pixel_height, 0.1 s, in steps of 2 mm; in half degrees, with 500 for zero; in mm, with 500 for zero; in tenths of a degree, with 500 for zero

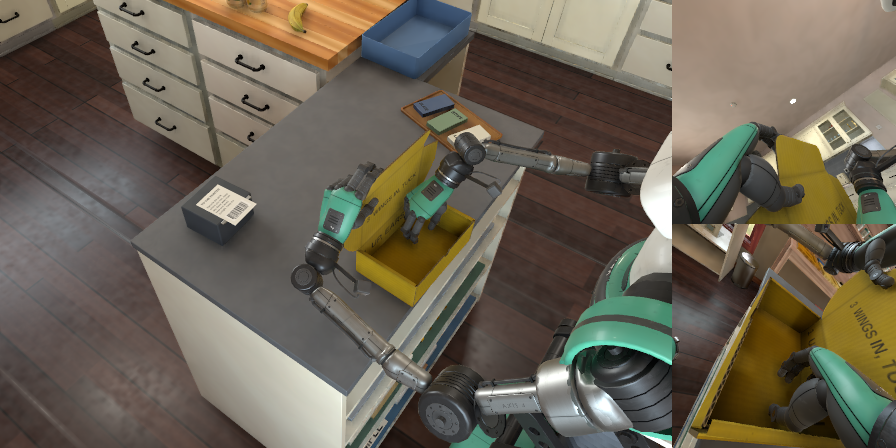R 197 993 829, -4 100 5, -81 -1 -59, 40, tips 15 20 124, 24 76 125, 6 74 126, -10 40 66, -22 39 59. L 70 778 759, 54 19 82, -6 98 -18, 56, tips 20 -12 124, 23 -83 125, 6 -83 125, -10 -40 66, -22 -39 59. Base. Camera 1871, 0 76 65, 100 0 0

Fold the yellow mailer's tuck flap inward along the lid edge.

R421234431500500499511t498493500i501509501m500500500r500500500l501500500 L372188545506499511501t492502499i501502500m500501500r500500500l500500500 B500500500
